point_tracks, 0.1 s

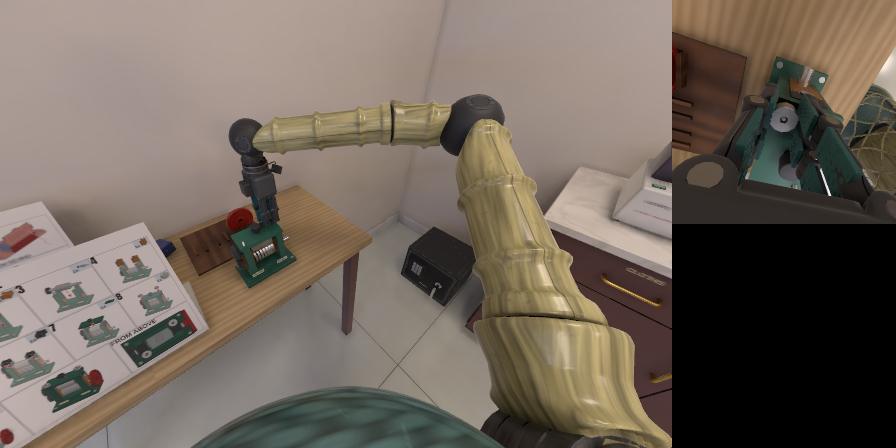R -206 -23 674, 0 77 64, 68 47 -56, 23. Camera 1359, 0 -76 -65
0: (258.1, 179.6, 0.598)
1: (263.1, 212.2, 0.686)
2: (270.4, 218.6, 0.662)

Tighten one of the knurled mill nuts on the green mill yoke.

0: (258.4, 180.2, 0.602)
1: (264.1, 212.9, 0.688)
2: (269.5, 218.1, 0.668)
